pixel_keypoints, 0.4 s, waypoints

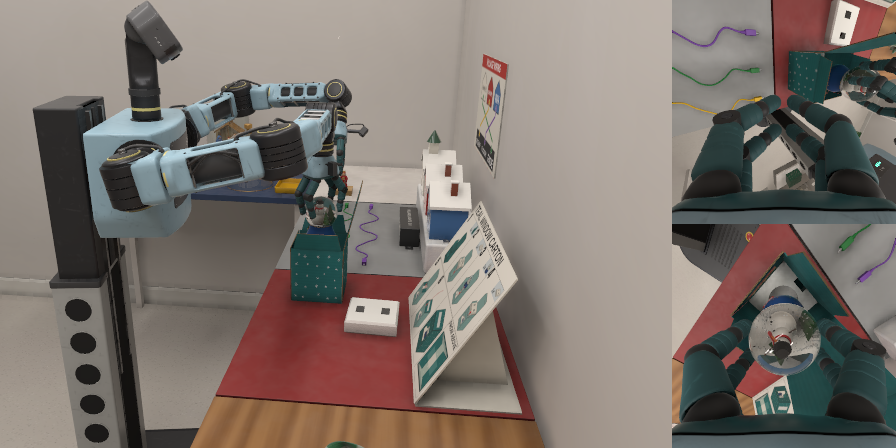R -36 -39 1390, -1 94 34, 76 -22 61, 65, tips 19 -40 131, 19 41 131, -19 41 131, -19 -40 131. L -8 -152 1591, -6 98 -17, -7 -17 -98, 5, tips 19 11 131, 19 -11 131, -19 -10 131, -19 10 131. Base. Camera 1466, 2 -94 -34

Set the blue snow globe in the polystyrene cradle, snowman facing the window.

R483457522472531525494521518t500524495i500464492m500464492r500535491 L499356500496416503497418498t500500500i500500500m500500500r500500499 B500500500
